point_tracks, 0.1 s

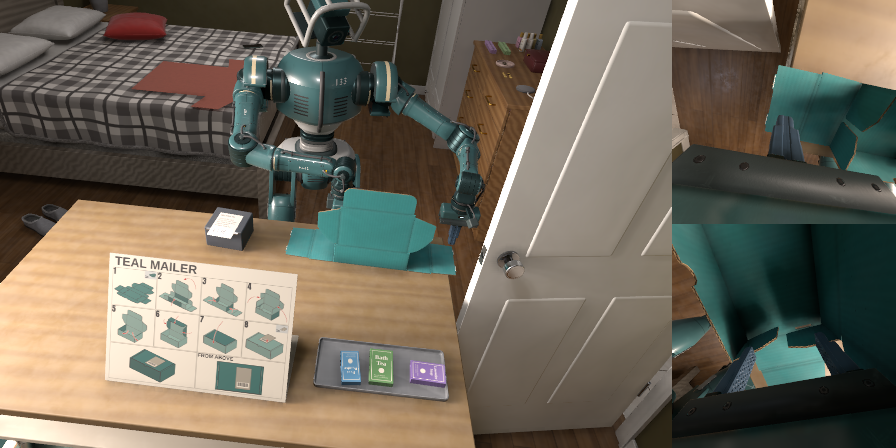R 13 10 1439, -6 79 61, -11 60 -79, 83. L 358 49 1421, -8 78 62, -99 -12 3, 0. Base. Camera 973, 7 -79 -61
0: (341.7, 194.5, 1.367)
1: (340.8, 216.6, 1.480)
2: (337.4, 236.5, 1.399)
10: (460.3, 207.7, 1.346)
11: (447.6, 238.4, 1.421)
12: (454.1, 239.2, 1.420)
base: (0.000, 0.000, 0.000)

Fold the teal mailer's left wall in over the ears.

0: (340.8, 198.7, 1.377)
1: (339.6, 220.0, 1.491)
2: (336.3, 240.4, 1.409)
10: (471.6, 217.1, 1.371)
11: (458.8, 246.9, 1.445)
12: (465.2, 247.7, 1.445)
